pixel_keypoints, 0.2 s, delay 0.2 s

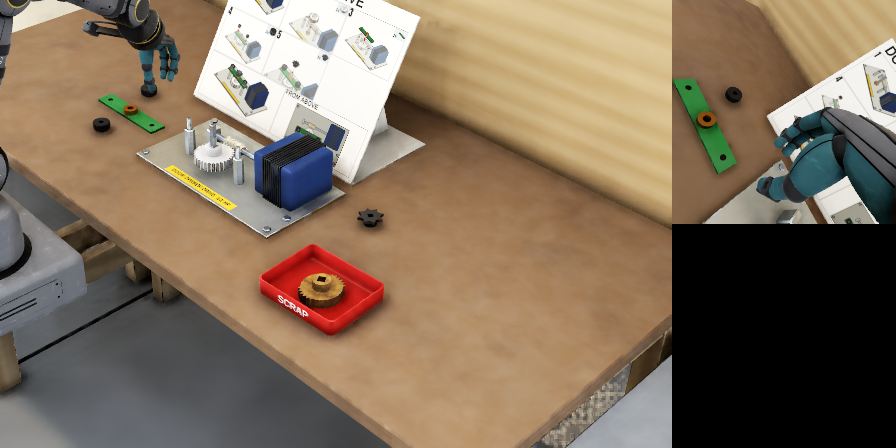R -308 -251 1954, -4 82 58, 41 -52 75, 36, tips 13 15 105, 20 64 105, 5 64 105. Base. Camera 1058, 2 -81 -58

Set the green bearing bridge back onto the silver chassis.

R291190537282289537310272534t500500500i500500500m500500500
